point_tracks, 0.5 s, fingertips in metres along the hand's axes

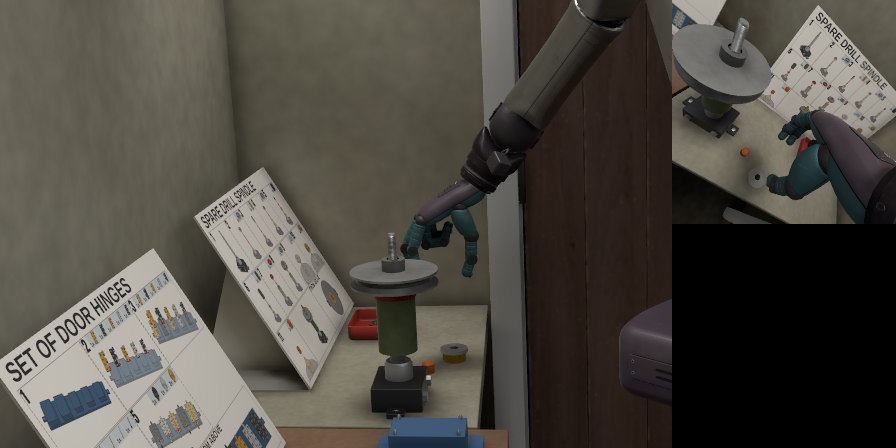R 159 67 1561, 7 98 21, -99 4 14, 53, tips 15 13 124, 24 80 125, 6 81 125, -10 40 66, -21 39 60. Base. Camera 559, -7 -98 -21
0: (438.7, 188.9, 1.536)
1: (467.0, 267.6, 1.556)
2: (417.9, 269.1, 1.566)
3 thumb: (0.015, 0.013, 0.124)
4 index: (0.024, 0.080, 0.125)
5 middle: (0.006, 0.081, 0.125)
6 ring: (-0.010, 0.040, 0.066)
7 little: (-0.021, 0.039, 0.060)
base: (0.000, 0.000, 0.000)

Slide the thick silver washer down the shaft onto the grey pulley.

0: (449.4, 250.6, 1.578)
1: (477.0, 326.5, 1.597)
2: (429.1, 327.3, 1.609)
3 thumb: (0.015, 0.012, 0.124)
4 index: (0.024, 0.081, 0.125)
